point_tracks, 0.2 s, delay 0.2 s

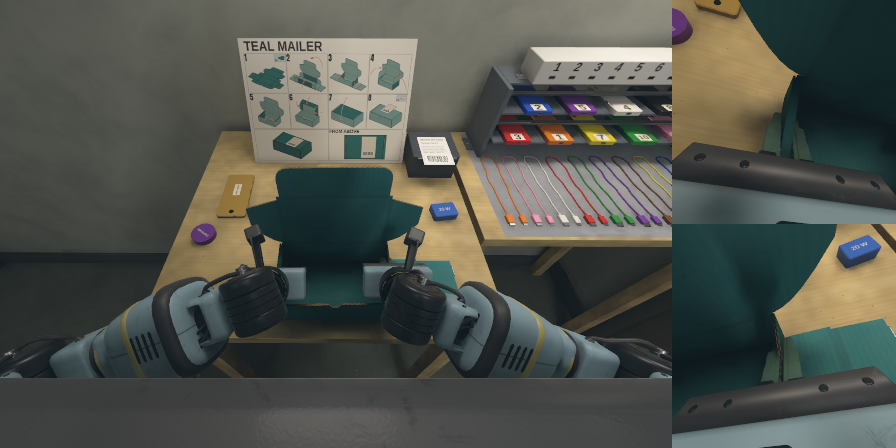R 102 81 590, 0 -15 99, 100 1 0, 2. L -107 99 578, -1 1 100, 100 -1 1, 9. Base. Head 0 52. Camera 1382, 0 -62 -78
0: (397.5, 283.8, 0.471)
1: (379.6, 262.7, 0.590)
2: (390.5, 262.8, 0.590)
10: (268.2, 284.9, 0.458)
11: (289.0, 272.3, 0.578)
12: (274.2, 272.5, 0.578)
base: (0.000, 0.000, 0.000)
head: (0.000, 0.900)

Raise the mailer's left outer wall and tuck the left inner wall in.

0: (397.4, 287.7, 0.480)
1: (380.5, 265.9, 0.598)
2: (390.2, 265.9, 0.598)
10: (270.3, 290.0, 0.475)
11: (288.9, 276.9, 0.595)
12: (275.7, 277.0, 0.595)
base: (0.000, 0.000, -0.001)
head: (0.003, 0.900)
